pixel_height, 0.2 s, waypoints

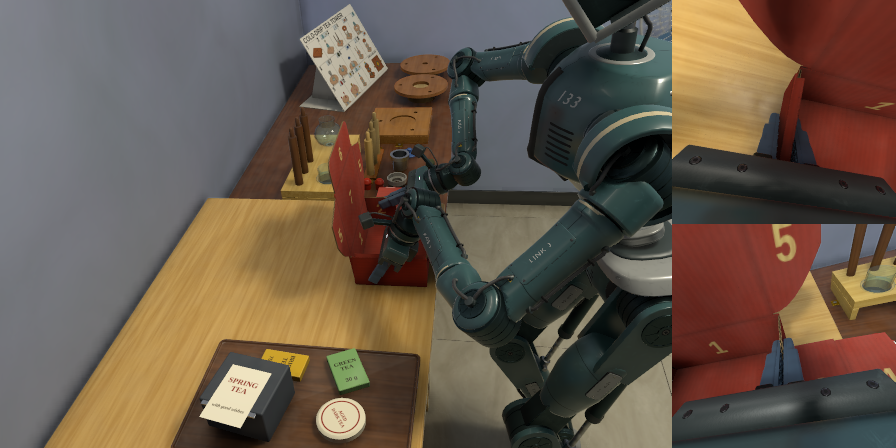R 37 817 1240, -89 44 14, 15 0 99, 2. L 1 849 1014, -47 87 10, 18 -1 98, 15. Base. Camera 878, -6 57 82, 100 10 0

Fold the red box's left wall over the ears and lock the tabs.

R384205050501499499502 L374274028500499501499 B500500500
